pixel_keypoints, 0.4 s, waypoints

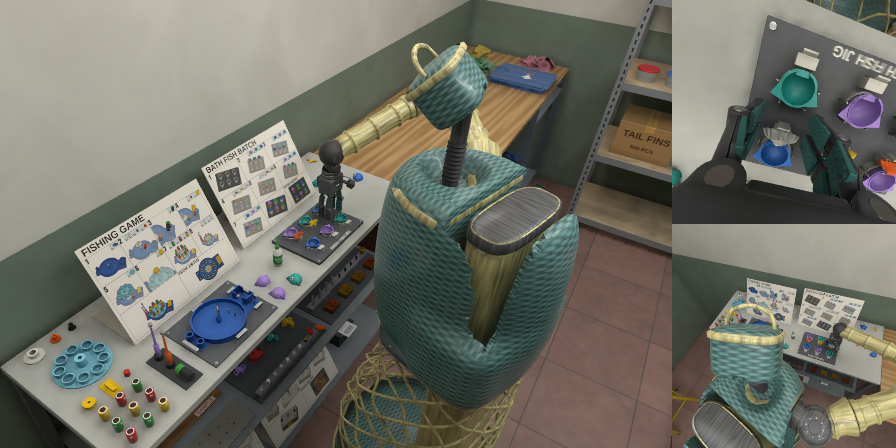R -21 -51 1851, -3 79 61, -53 50 -68, 58. Camera 1137, 3 -79 -61

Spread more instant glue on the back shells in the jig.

R494430492499466493487481492
